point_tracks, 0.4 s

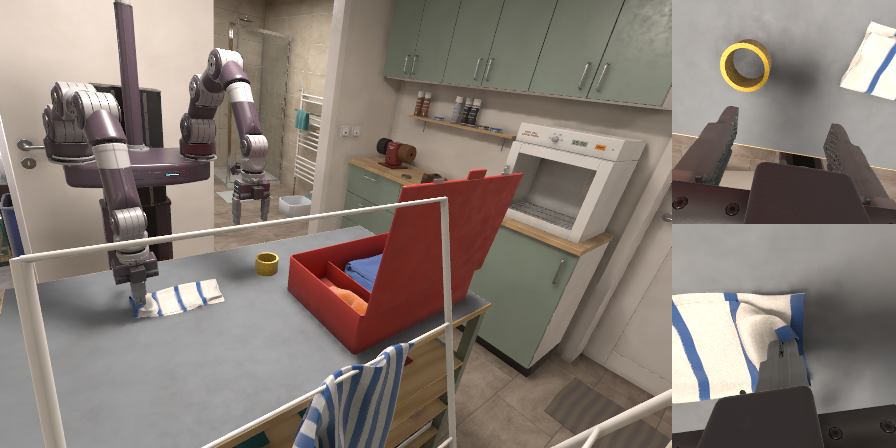R -517 198 897, -11 91 39, -79 16 -59, 2. L -265 -17 1058, -14 91 38, -78 14 -61, 80. Base. Camera 1462, 13 -92 -38
0: (133.3, 258.6, 0.850)
1: (143.5, 297.1, 0.903)
2: (134.2, 299.5, 0.891)
10: (251.6, 180.4, 1.012)
11: (234.2, 219.6, 1.027)
12: (264.3, 215.5, 1.089)
base: (0.000, 0.000, 0.000)

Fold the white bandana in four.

0: (128.1, 262.9, 0.845)
1: (144.2, 299.8, 0.907)
2: (122.7, 305.4, 0.877)
10: (251.7, 180.4, 1.012)
11: (234.3, 219.6, 1.027)
12: (264.3, 215.5, 1.089)
